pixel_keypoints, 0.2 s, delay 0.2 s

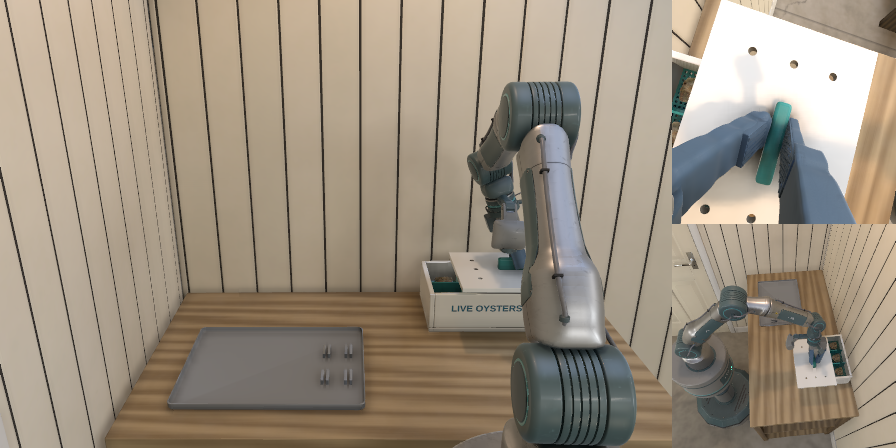R 425 87 1342, 37 88 31, -3 34 -94, 15. Base. Camera 755, -2 -94 -35

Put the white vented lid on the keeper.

R657492553669552550672560556 B500500500
